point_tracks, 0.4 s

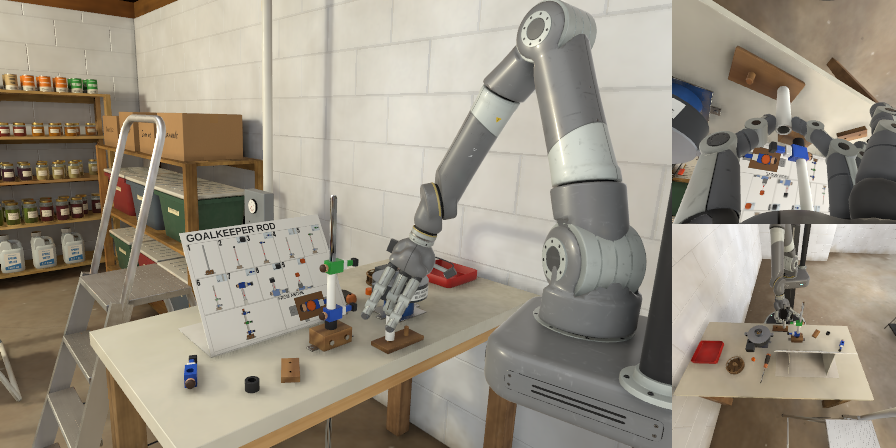R 136 197 1150, -33 90 30, -40 15 -91, 15, tips 0 -21 175, 30 114 165, 0 17 176, -30 113 167. Base. Camera 546, 2 -98 -22
0: (410.4, 261.4, 1.114)
1: (393.5, 302.6, 1.166)
2: (389.3, 307.0, 1.134)
3: (0.000, -0.021, 0.175)
4: (0.030, 0.114, 0.165)
5: (0.000, 0.017, 0.176)
6: (-0.030, 0.113, 0.167)
base: (0.000, 0.000, 0.000)

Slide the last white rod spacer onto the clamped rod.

0: (410.6, 237.1, 1.101)
1: (392.7, 280.5, 1.146)
2: (390.1, 282.8, 1.128)
3: (0.000, -0.001, 0.166)
4: (0.030, 0.102, 0.174)
5: (0.000, -0.012, 0.162)
6: (-0.030, 0.103, 0.172)
